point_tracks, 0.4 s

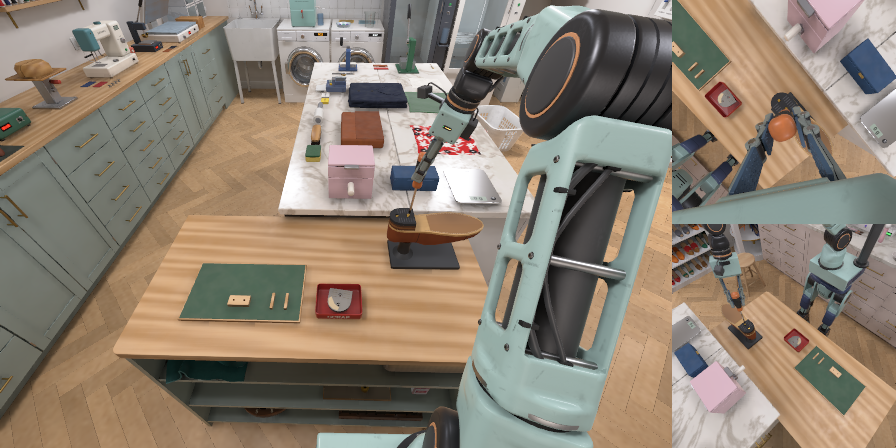R 215 -137 744, -20 57 79, 46 -66 59, 32. Base. Camera 766, 0 -72 -69
0: (444.0, 129.0, 0.648)
1: (417.7, 174.3, 0.728)
2: (423.5, 162.9, 0.759)
base: (0.000, 0.000, 0.000)

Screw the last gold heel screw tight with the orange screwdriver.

0: (441.9, 122.7, 0.669)
1: (422.4, 169.8, 0.742)
2: (417.8, 165.3, 0.754)
